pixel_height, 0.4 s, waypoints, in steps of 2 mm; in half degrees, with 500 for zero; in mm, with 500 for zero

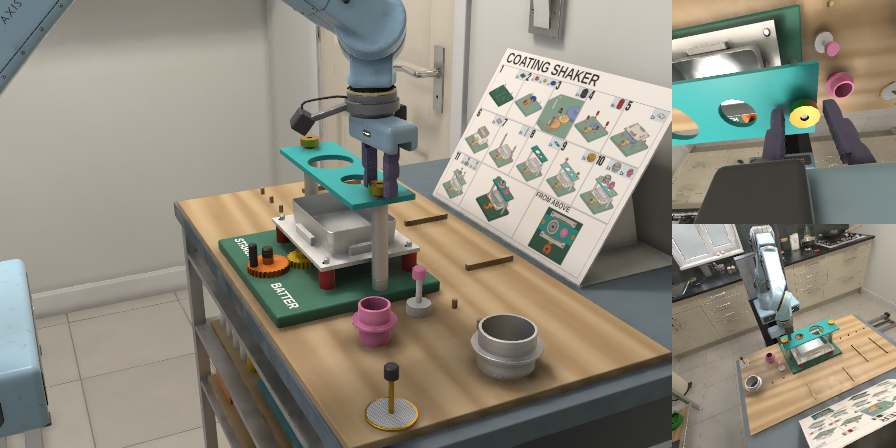R 41 327 954, 0 100 -1, 46 -1 -89, 39. Camera 1367, -1 38 93, 100 2 0

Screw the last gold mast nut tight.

R365182520500399501501
